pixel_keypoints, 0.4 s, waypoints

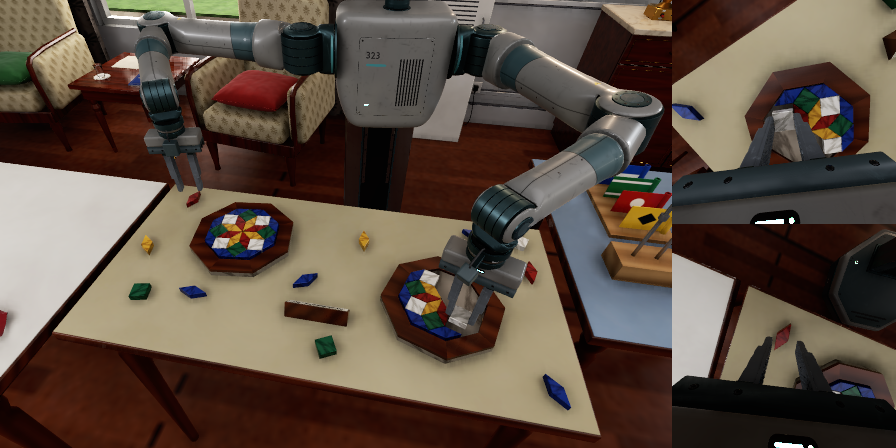R -405 -107 1044, 0 73 68, 100 -5 4, 41. L 249 174 741, 0 73 68, -85 -36 38, 34. Base. Camera 695, 1 -73 -68

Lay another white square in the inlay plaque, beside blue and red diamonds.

R341385503341442503363441502 L639571502613623499635637505 B500500500
